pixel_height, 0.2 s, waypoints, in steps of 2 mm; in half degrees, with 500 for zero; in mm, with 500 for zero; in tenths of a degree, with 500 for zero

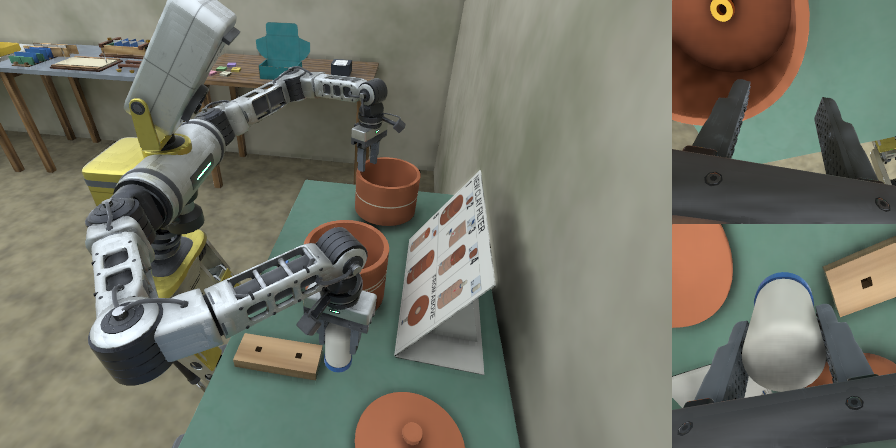R 11 593 438, 0 100 0, -94 0 35, 47. L 99 556 1036, 0 100 0, -63 0 -77, 50. Base. Camera 1585, 1 60 80, 100 -1 0

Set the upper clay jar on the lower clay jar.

R338340496500500500495 L369170506499503499500 B500500500
